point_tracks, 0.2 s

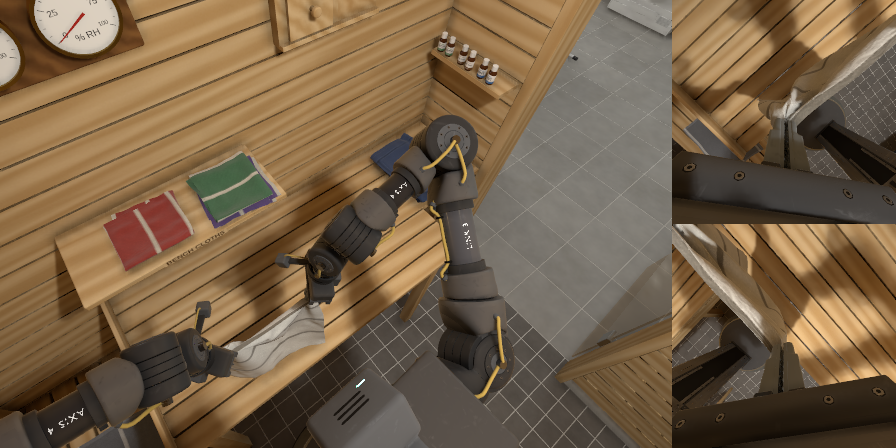R -62 163 889, -26 54 80, -13 -84 53, 2. L -246 281 811, 5 32 94, 96 25 -13, 3. Base. Camera 1189, 2 -53 -85
0: (320.5, 270.2, 0.794)
1: (309.0, 297.3, 0.884)
2: (308.1, 288.5, 0.895)
10: (197.6, 355.2, 0.698)
11: (224.5, 356.5, 0.809)
12: (214.7, 353.4, 0.812)
base: (0.000, 0.000, 0.000)

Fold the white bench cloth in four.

0: (320.7, 270.4, 0.794)
1: (309.1, 297.0, 0.885)
2: (308.3, 289.0, 0.895)
10: (197.9, 355.6, 0.698)
11: (223.9, 356.5, 0.810)
12: (215.1, 354.0, 0.812)
